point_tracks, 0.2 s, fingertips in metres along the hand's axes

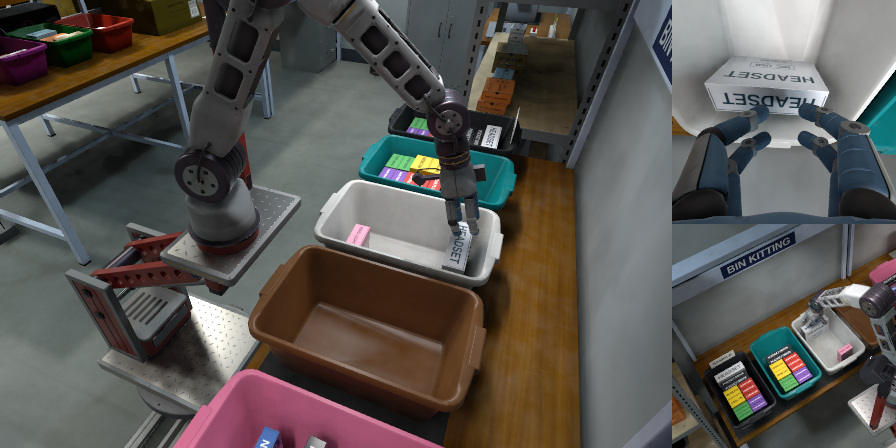R 280 -3 893, 31 78 54, 27 -62 74, 32, tips 18 -24 146, 18 24 147, -18 24 146, -18 -24 147. Base. Camera 731, 0 -77 -64
0: (456.5, 174.3, 0.828)
1: (464.4, 228.9, 0.874)
2: (465.2, 214.2, 0.912)
3 thumb: (0.018, -0.024, 0.146)
4 index: (0.018, 0.024, 0.147)
5 middle: (-0.018, 0.024, 0.146)
6 ring: (-0.018, -0.024, 0.147)
base: (0.000, 0.000, 0.000)

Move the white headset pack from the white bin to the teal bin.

0: (455.7, 182.9, 0.823)
1: (460.6, 238.4, 0.868)
2: (464.1, 223.6, 0.905)
4 index: (0.018, 0.024, 0.146)
